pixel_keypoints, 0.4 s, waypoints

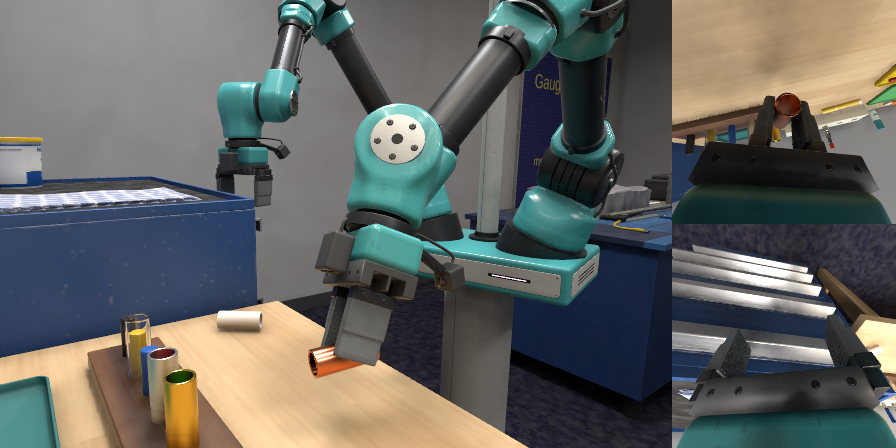R -188 -53 949, -1 99 17, 82 10 -57, 94. L 13 109 416, -26 94 -23, 35 -13 -93, 24. Camera 257, 1 -99 -17

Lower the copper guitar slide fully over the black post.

R406372500 L491449564463614547468626522
